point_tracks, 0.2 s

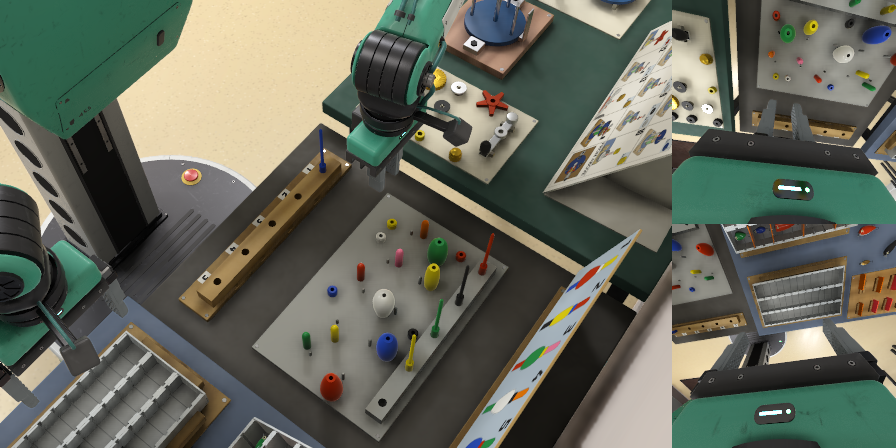R -262 124 791, 1 52 85, -61 68 -41, 110. L 65 -68 1076, 1 52 85, -61 68 -41, 23. Base. Camera 1797, -2 -53 -85
0: (30.4, 293.4, 0.689)
1: (118.5, 300.7, 0.818)
2: (20.9, 397.9, 0.765)
10: (387.0, 116.4, 0.973)
11: (373.8, 183.3, 1.067)
12: (392.5, 162.3, 1.085)
base: (0.000, 0.000, 0.000)

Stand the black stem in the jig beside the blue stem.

0: (30.2, 293.4, 0.689)
1: (118.4, 300.8, 0.817)
2: (20.6, 398.0, 0.764)
10: (418.4, 145.5, 0.954)
11: (402.7, 211.5, 1.047)
12: (421.3, 189.7, 1.065)
